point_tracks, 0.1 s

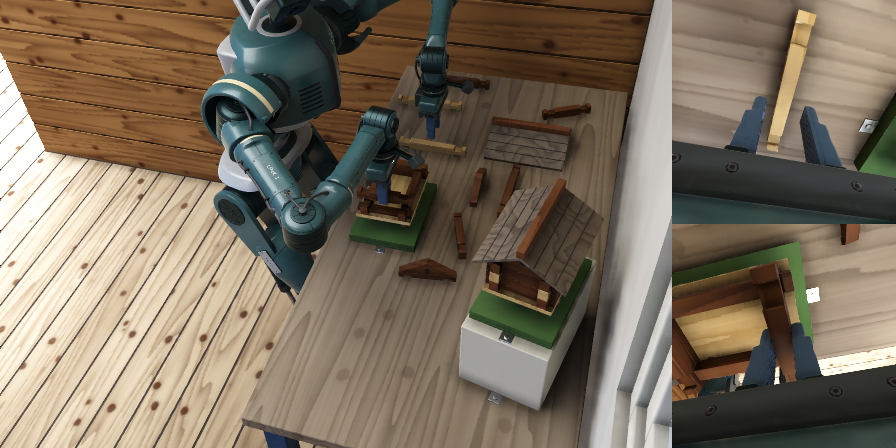R 111 -65 1776, 9 71 70, -31 69 -66, 17. L 253 -248 2022, 9 70 71, -35 69 -63, 36. Base. Camera 1359, -8 -70 -71
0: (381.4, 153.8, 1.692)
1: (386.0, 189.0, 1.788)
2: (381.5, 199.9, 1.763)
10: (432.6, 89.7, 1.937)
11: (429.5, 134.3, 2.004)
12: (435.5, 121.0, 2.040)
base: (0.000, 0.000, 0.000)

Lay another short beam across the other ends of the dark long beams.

0: (381.4, 156.1, 1.696)
1: (384.6, 193.0, 1.788)
2: (382.1, 199.0, 1.775)
10: (432.2, 94.5, 1.947)
11: (429.1, 138.6, 2.014)
12: (435.0, 125.3, 2.050)
